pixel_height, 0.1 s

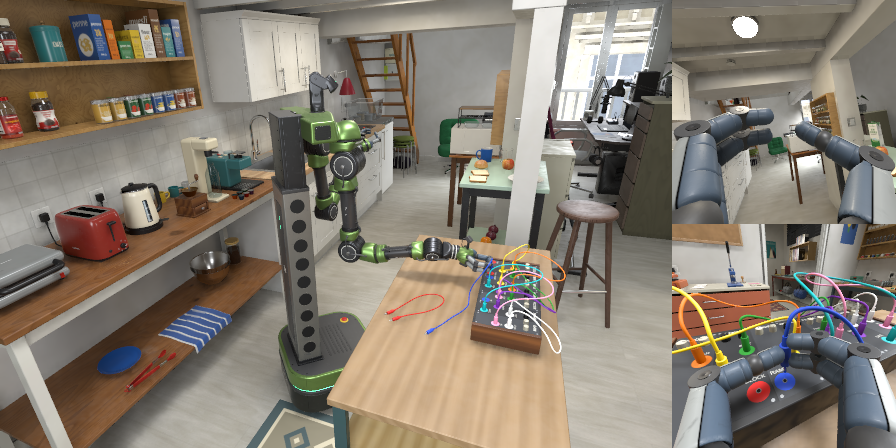R 551 768 1327, 66 7 -75, -74 -10 -66, 2, tips 0 -8 126, 12 11 130, -12 11 131. L 194 428 2355, 48 -51 71, 87 22 -44, 21, tips 0 20 130, 12 -18 131, -12 -18 131. Base. Camera 877, -2 39 92, 100 5 0

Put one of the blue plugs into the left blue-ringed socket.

R492267105500500500498t500513492i500488493m500486492 L372130450500500500499t500500500i500500500m500499500 B500500500
